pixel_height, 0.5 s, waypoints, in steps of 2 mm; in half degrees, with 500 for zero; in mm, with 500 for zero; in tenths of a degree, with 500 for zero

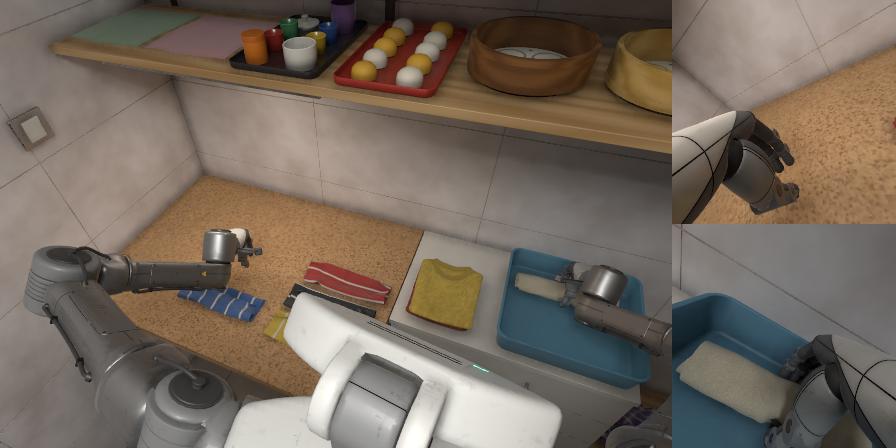R 595 983 709, -8 99 10, 45 -6 89, 67, tips 12 9 134, 24 93 135, 7 93 135, -12 93 132. L -313 900 803, -1 100 10, 8 10 -99, 22, tips 15 -32 134, 26 -70 135, 6 -70 135, -11 -44 71. Base. Camera 1806, -4 69 72, 100 5 0

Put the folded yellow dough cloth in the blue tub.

R571263476499500498499t500500500i500500500m500500500r500500500 L246257453t500500500i500500500m501500500r500500500 B500500500
